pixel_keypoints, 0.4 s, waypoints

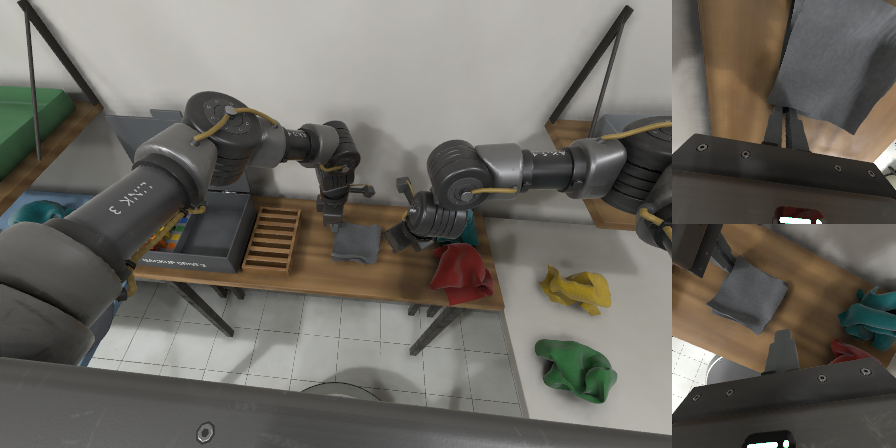R 145 30 677, -9 22 97, 85 -50 19, 0. L -3 6 813, 0 58 81, -10 81 -58, 7. Base. Head 6 54. Camera 679, 0 -58 -81

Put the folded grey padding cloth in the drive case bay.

R579501502557521501564515501 L499459496499506499499497493 B500500500
